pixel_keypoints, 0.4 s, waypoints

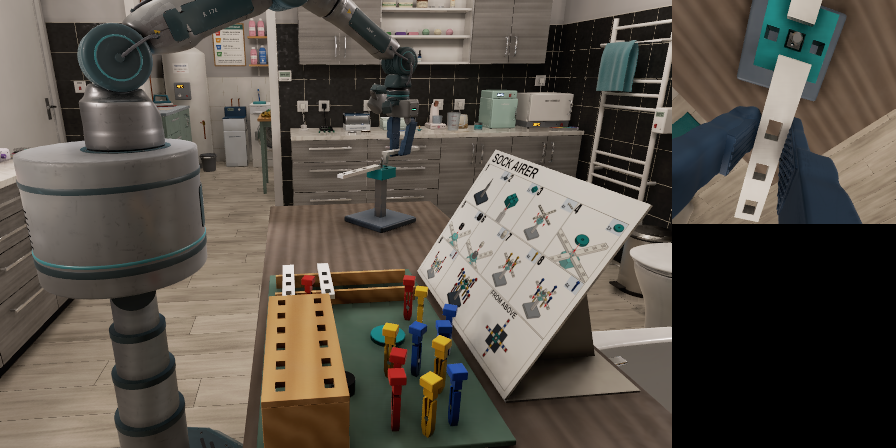R 173 -208 1341, 0 95 31, -67 -23 71, 21. Base. Camera 413, -1 -95 -31

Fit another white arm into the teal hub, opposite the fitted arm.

R560328498561392504556391493 B501500500
